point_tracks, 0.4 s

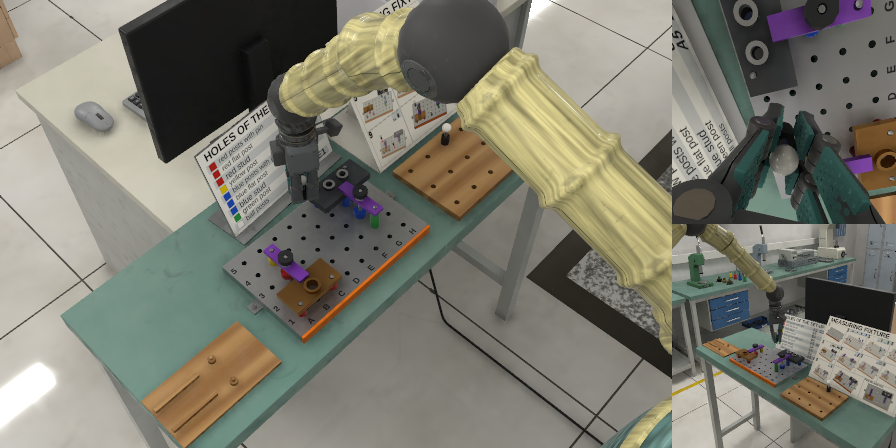R -62 -65 1414, 3 61 79, 26 76 -59, 13. Camera 1212, -3 -61 -79
0: (297.7, 144.0, 1.319)
1: (300.1, 181.7, 1.424)
2: (304.2, 194.8, 1.404)

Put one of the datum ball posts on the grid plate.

0: (252.8, 177.1, 1.302)
1: (259.1, 215.6, 1.403)
2: (261.2, 223.8, 1.391)
